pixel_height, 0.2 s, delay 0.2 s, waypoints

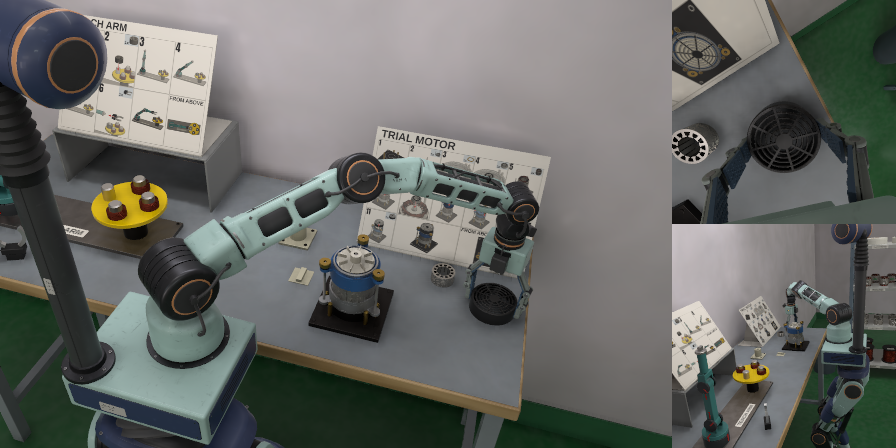R 394 1032 1016, 1 100 -1, 85 -1 -52, 104. Base. Camera 1057, 2 63 78, 100 -3 0

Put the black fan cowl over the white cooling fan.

R495291055500500500490 B499500500
